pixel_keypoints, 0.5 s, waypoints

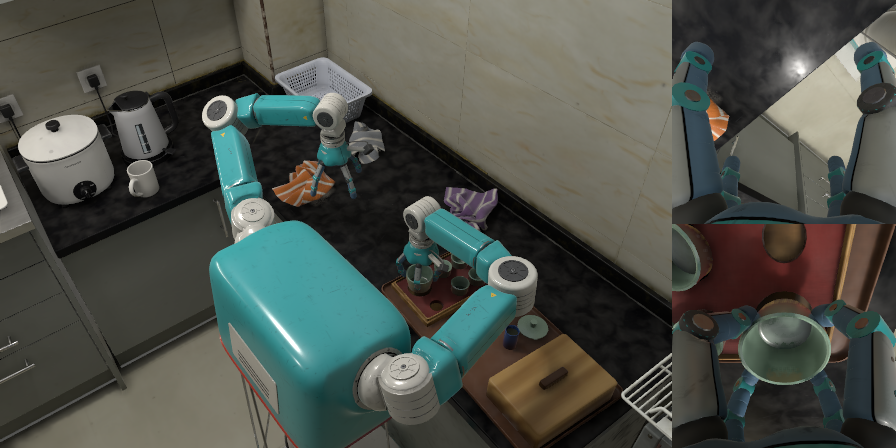R 217 132 1571, 7 72 69, -97 -13 22, 60, tips 0 -36 123, 37 0 123, 0 37 123, -37 0 123. L 1 -114 1596, 7 72 69, 59 53 -61, 126, tips 0 73 123, 73 0 123, 0 -73 123, -73 0 123. Base. Camera 1259, -7 -72 -69

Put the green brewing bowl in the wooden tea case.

R584527502595579503570573501t500517495i476500492m500476493r525500492 L496378500516454500484414500
